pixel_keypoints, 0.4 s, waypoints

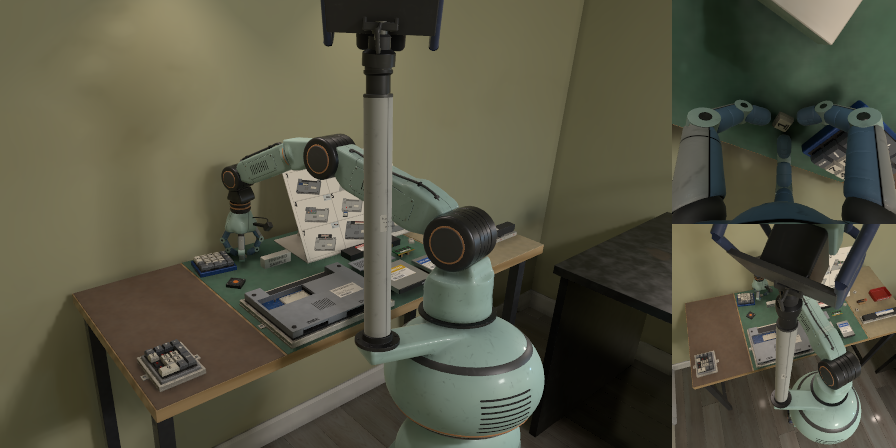R -278 97 1700, -3 92 39, -79 22 -57, 32, tips 0 -25 132, 21 12 132, -21 12 133. Base. Camera 1617, 3 -92 -39

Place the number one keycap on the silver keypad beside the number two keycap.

R405492500412545498400550502t500506500i496498500m504497500 B500500500
